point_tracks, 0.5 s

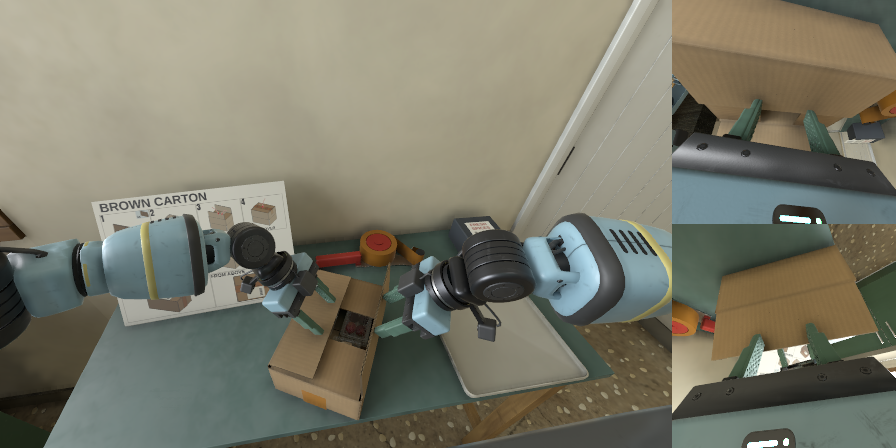R 91 158 490, -53 51 68, -33 62 -71, 60. L -26 178 554, 57 69 45, 33 -69 64, 59. Base. Head -9 40. Camera 621, 0 -76 -64
0: (439.7, 289.1, 0.408)
1: (390.6, 294.2, 0.519)
2: (381.8, 332.7, 0.462)
10: (282.9, 275.6, 0.500)
11: (328.8, 294.9, 0.580)
12: (314.4, 330.6, 0.529)
base: (0.000, 0.000, 0.000)
head: (-0.149, 0.701)

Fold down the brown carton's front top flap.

0: (414.0, 285.8, 0.422)
1: (371.6, 291.4, 0.533)
2: (360.7, 328.4, 0.476)
10: (282.8, 276.8, 0.501)
11: (328.5, 295.8, 0.581)
12: (314.2, 331.6, 0.530)
